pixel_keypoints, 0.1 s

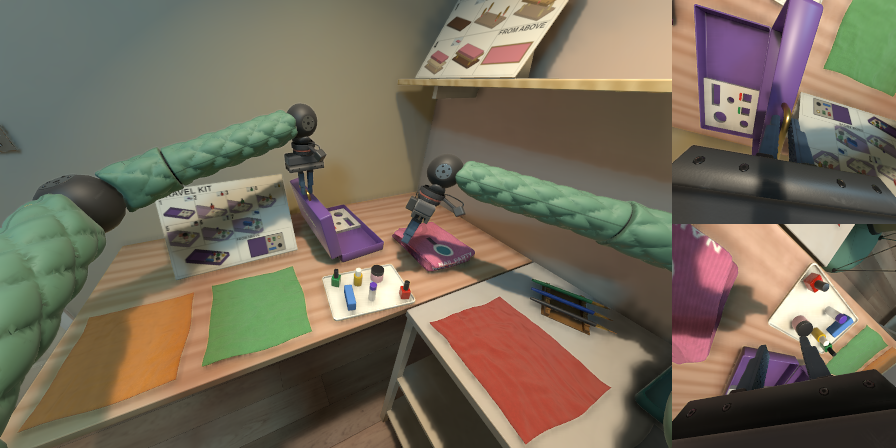R 215 36 678, -35 84 42, -37 29 -88, 43. L -97 -112 739, 0 84 55, -90 24 -37, 13. Base. Camera 540, 0 -84 -54

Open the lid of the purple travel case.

R589479421572527438572544434 L465395498461452496474448501 B500500500
